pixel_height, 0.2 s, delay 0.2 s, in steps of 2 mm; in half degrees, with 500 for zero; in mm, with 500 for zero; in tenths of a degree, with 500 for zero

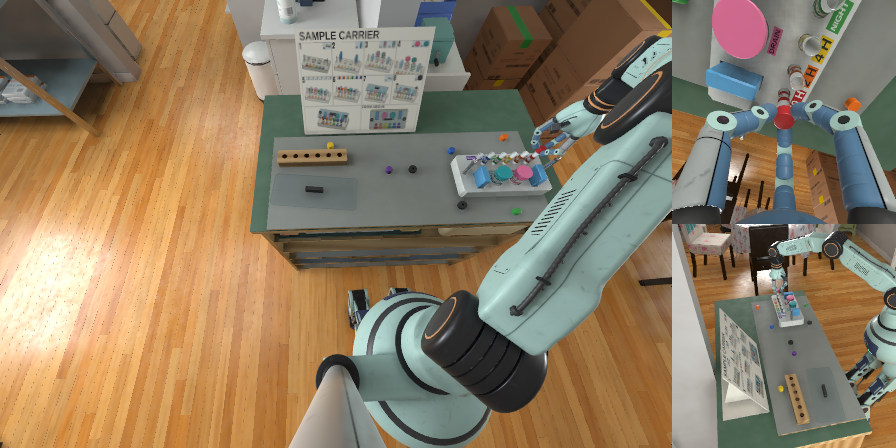R 637 556 467, 1 100 -1, 11 0 99, 18, tips 0 -17 146, 15 8 146, -14 9 146. Base. Camera 1493, 0 93 36, 100 0 0

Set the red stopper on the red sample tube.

R540149463500500500485t500505498i495498498m505497497 B500500500
